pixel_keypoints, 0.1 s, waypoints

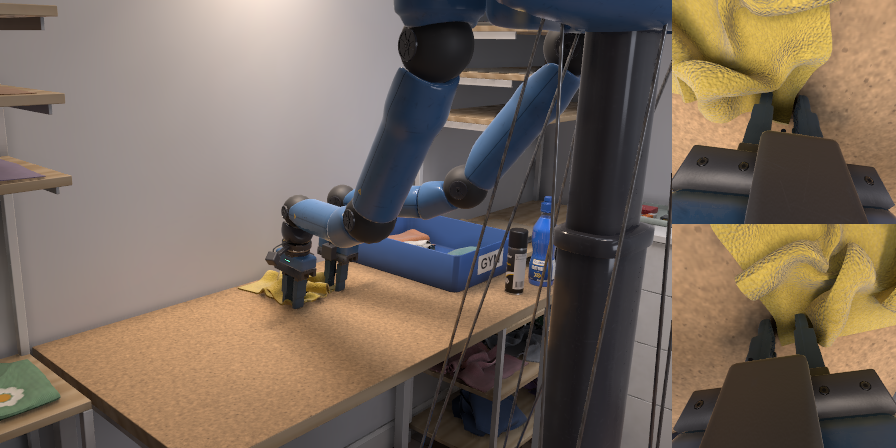R -3 152 1764, -8 95 31, -77 -26 59, 25. L -102 182 1649, -8 95 31, 70 28 -65, 26. Base. Camera 615, 1 -97 -26

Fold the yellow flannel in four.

R501523501502592503491584500 L459543501461617503450608500 B500499500
